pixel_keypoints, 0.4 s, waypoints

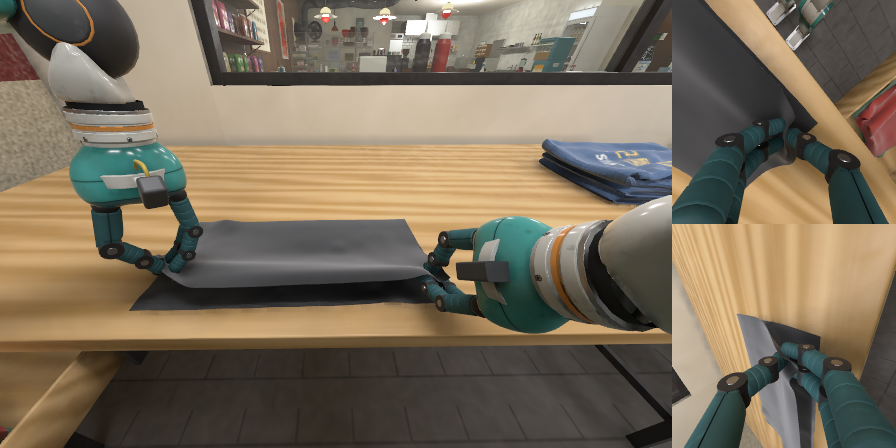R 126 60 290, -17 20 97, -1 98 -20, 0, tips 0 -4 146, 12 5 147, -12 5 149. L -221 46 293, -8 87 49, -70 30 -65, 0, tips 0 10 146, 12 -6 147, -12 -7 147. Base. Head 0 35. Camera 1059, 0 -82 -57

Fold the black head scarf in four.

R687570502597557501598580501t500511495i500493497m500489495 L301418507321558500339549501t500488494i500509496m500509496 B501500500 E500499
